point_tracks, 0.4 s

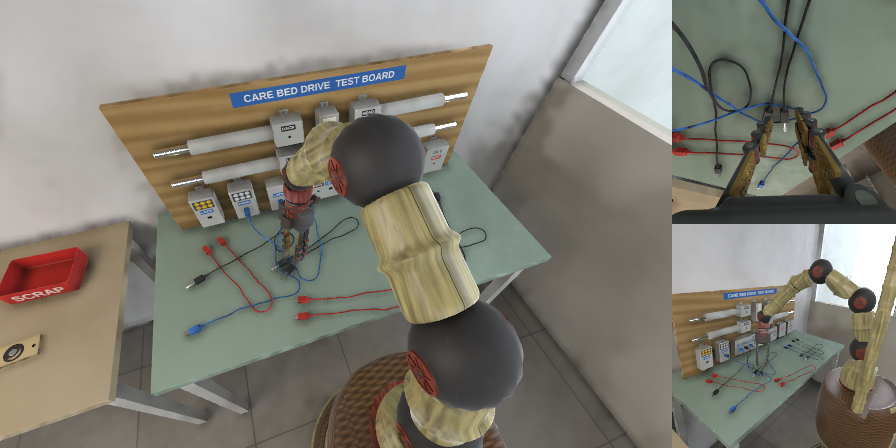R -132 88 910, -15 76 63, 82 45 -35, 36. Base. Head -19 52. Camera 1643, 0 -62 -79
0: (294.5, 221.8, 0.835)
1: (285.1, 247.4, 0.920)
2: (299.2, 256.2, 0.900)
base: (0.000, 0.000, 0.000)
head: (-0.331, 0.907)

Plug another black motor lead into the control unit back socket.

0: (294.0, 229.3, 0.850)
1: (286.2, 254.6, 0.933)
2: (297.3, 261.7, 0.917)
head: (-0.332, 0.907)
